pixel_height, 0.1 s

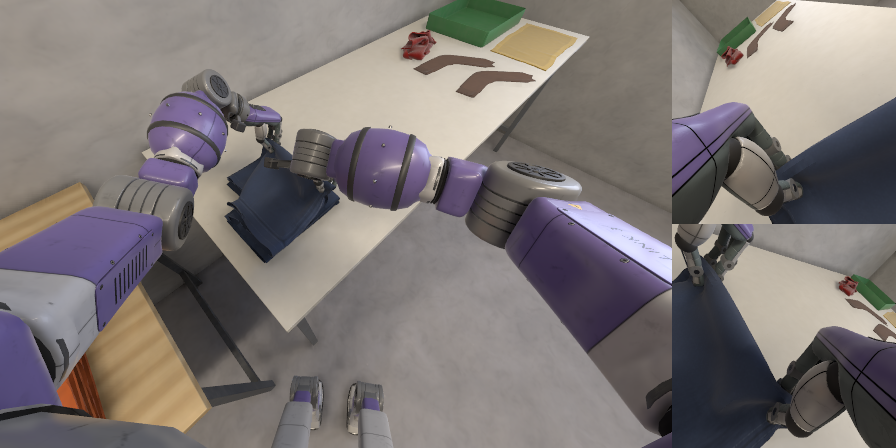R -33 460 410, -1 100 4, 20 -3 98, 3, tips 17 32 124, 22 51 126, 3 49 126, -13 48 122. L -176 459 552, 1 100 4, -69 3 -73, 2, tips 19 -32 124, 22 -50 125, 5 -48 125, -13 -47 122. Base. Head 5 58. Camera 565, 0 85 53, 100 0 0

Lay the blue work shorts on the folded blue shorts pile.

R326184089498504499498t505541479i495473486m502486492r500499500 L278147088498502500498t502461481i496526487m500513492r500500499 B500500500
